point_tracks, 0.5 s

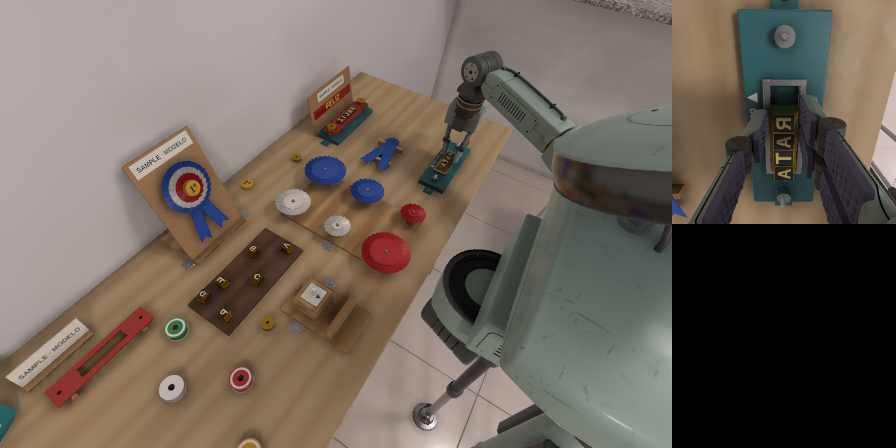R 328 -206 1053, -4 63 78, 84 45 -32, 27. Base. Camera 1586, 4 -62 -78
0: (464.0, 114.1, 0.959)
1: (443.1, 147.1, 1.060)
2: (458.6, 153.5, 1.045)
base: (0.000, 0.000, 0.000)

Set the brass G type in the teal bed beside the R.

0: (451.8, 107.8, 0.899)
1: (430.2, 144.2, 0.998)
2: (447.2, 149.5, 0.987)
